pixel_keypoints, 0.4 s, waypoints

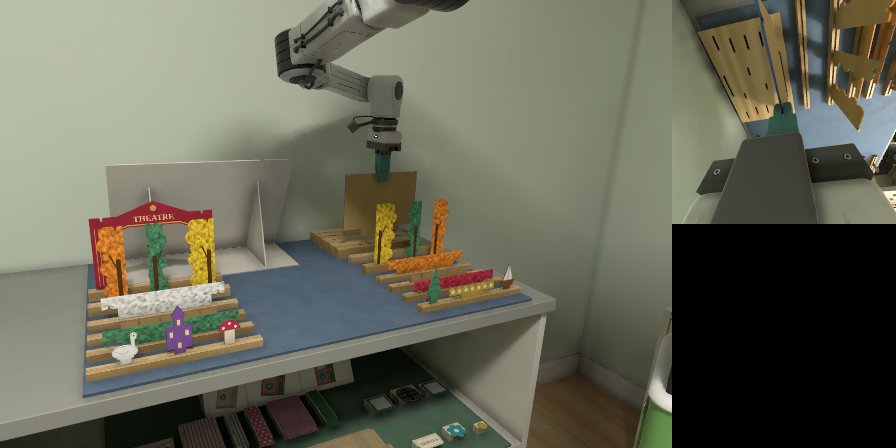R 122 -126 1279, -3 96 26, 45 25 -86, 1. Base. Camera 427, 3 -96 -26

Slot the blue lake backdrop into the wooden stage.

R546369503542436500545436505 B500500500
